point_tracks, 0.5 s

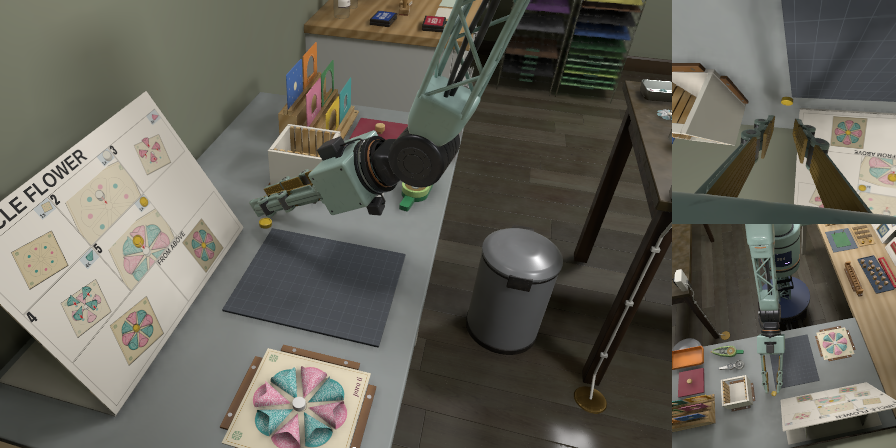R -122 -47 1021, -74 18 64, -46 55 -69, 38. Camera 666, 1 -78 -62
0: (316.1, 183.2, 0.944)
1: (277.8, 190.0, 1.041)
2: (260.8, 206.1, 1.001)

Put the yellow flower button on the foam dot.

0: (314.8, 190.5, 0.957)
1: (276.9, 196.5, 1.053)
2: (260.1, 212.6, 1.013)
